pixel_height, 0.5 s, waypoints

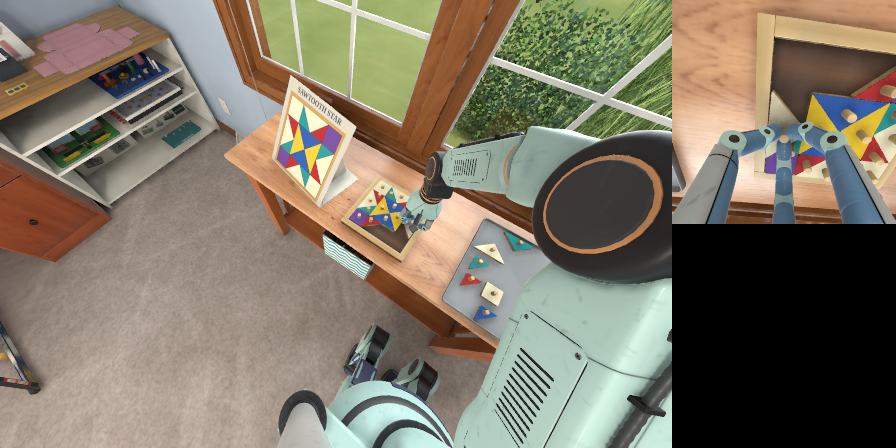R 243 633 319, 0 100 -1, -49 1 87, 7, tips 0 -11 146, 10 6 146, -11 6 146. Base. Camera 689, 0 90 44, 100 0 0

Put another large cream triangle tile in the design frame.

R411222050500498500493t500507497i491495495m509495495
